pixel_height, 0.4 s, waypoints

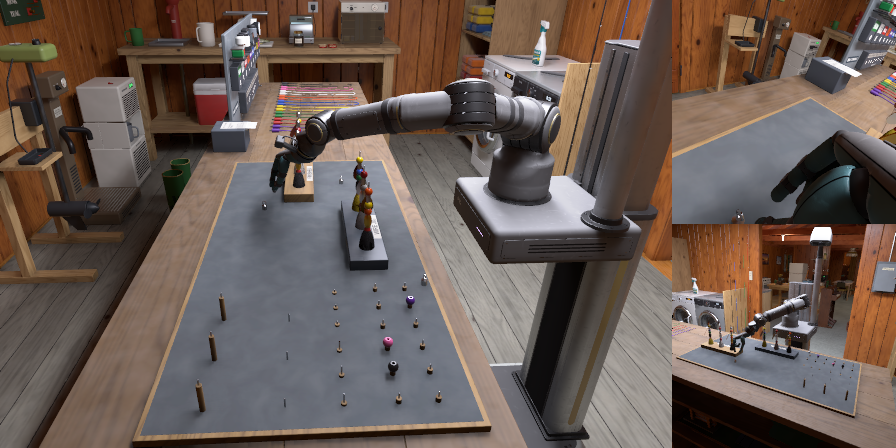R -148 459 1076, -41 90 -14, -34 0 94, 8, tips 13 24 104, 13 54 106, 5 36 62. Base. Camera 535, 0 46 89, 100 0 0

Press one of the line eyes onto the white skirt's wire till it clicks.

R269188066500502501501t500500500i500500500m500500500 B500500500
